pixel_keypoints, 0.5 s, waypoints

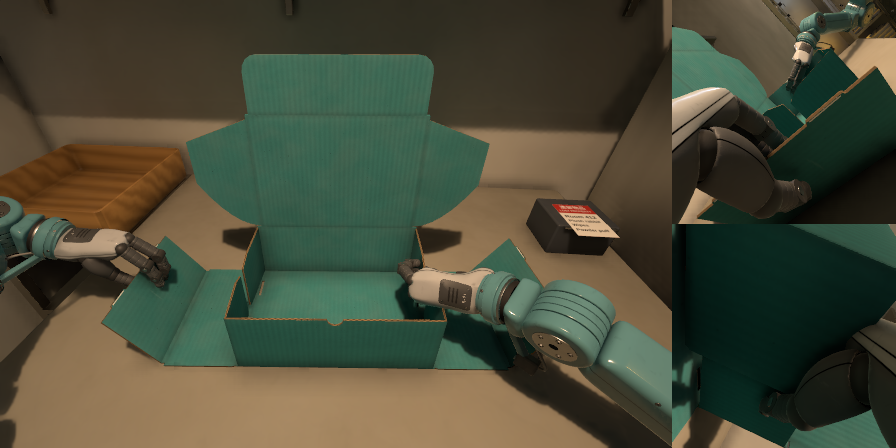R 142 78 531, 0 -19 98, -100 -4 -1, 0, tips 17 39 125, 21 52 126, 5 53 124. L -305 96 526, 52 68 52, -85 46 26, 14, tips 15 -31 125, 21 -60 126, 4 -60 125. Base. Head 0 36. Camera 451, 0 -81 -58

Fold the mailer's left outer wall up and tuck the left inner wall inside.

R606628516588575510577574510t499515495i499491496m500497499 L251514501313587498322580504t500491500i500509500m500509500 B500500500 E500501
